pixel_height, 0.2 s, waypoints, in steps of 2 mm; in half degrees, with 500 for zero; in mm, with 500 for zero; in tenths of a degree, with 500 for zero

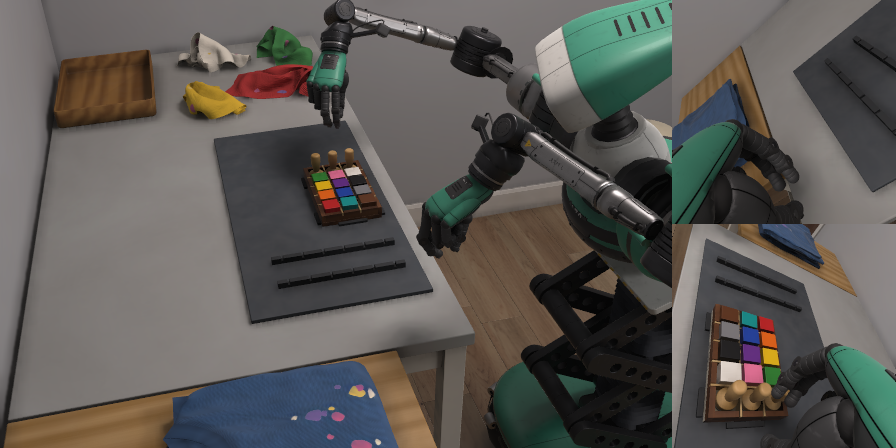R -31 786 1560, 1 100 -5, -29 -5 -96, 33, tips 15 23 125, 24 71 126, 7 71 125, -10 40 66, -21 39 59. L 150 779 1065, 2 100 0, 97 -2 23, 15, tips 15 -32 125, 24 -62 126, 6 -62 125, -10 -40 66, -21 -39 59. Base. Camera 1721, -2 56 83, 100 4 0

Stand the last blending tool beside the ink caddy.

R324102476503499501505t500497500i499503500m500502500r500500500l500500499 L445245471500500500501t500500500i500500500m500500500r499500500l500500500 B500500500
